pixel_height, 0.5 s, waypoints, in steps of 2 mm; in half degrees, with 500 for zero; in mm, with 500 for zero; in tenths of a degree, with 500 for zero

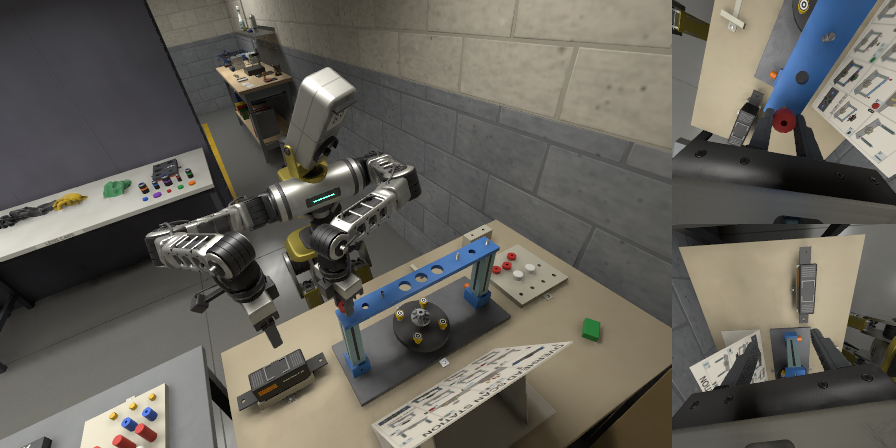R -227 533 367, -1 100 0, -58 0 82, 72. L -78 615 464, 0 100 0, 64 0 -76, 28. Base. Camera 1685, -10 61 78, 99 16 0

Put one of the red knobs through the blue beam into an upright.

R267326576 L344308528500500500487 B500500500
